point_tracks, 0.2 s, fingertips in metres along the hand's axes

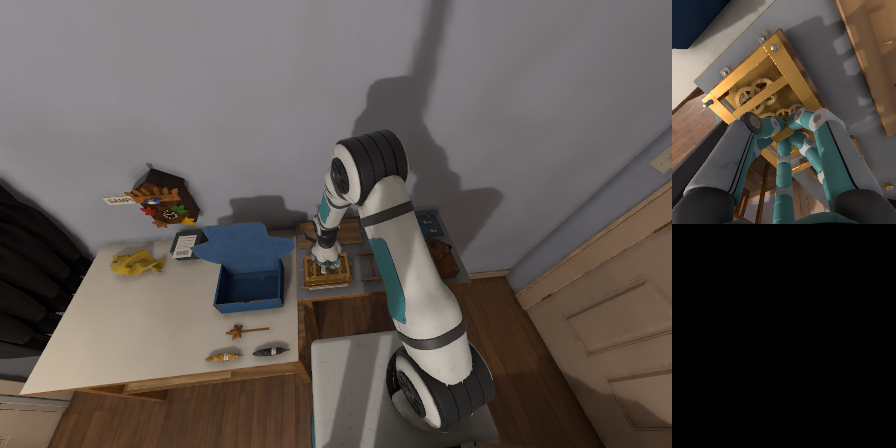R -35 155 983, -2 63 78, 99 -8 9, 9, tips 0 -13 146, 18 -5 146, 7 10 146, -7 10 145, -20 -6 146. Base. Camera 1829, 0 -62 -78
0: (325.7, 245.8, 0.889)
1: (322.2, 263.3, 0.981)
2: (329.7, 262.6, 0.984)
3 thumb: (0.000, -0.013, 0.146)
4 index: (0.018, -0.005, 0.146)
5 middle: (0.007, 0.010, 0.146)
6 ring: (-0.007, 0.010, 0.145)
7 little: (-0.020, -0.006, 0.146)
base: (0.000, 0.000, 0.000)

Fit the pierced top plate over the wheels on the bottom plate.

0: (325.7, 245.8, 0.889)
1: (321.8, 263.3, 0.981)
2: (330.2, 262.6, 0.984)
3 thumb: (0.000, -0.015, 0.146)
4 index: (0.019, -0.005, 0.146)
5 middle: (0.008, 0.012, 0.146)
6 ring: (-0.009, 0.012, 0.145)
7 little: (-0.021, -0.006, 0.146)
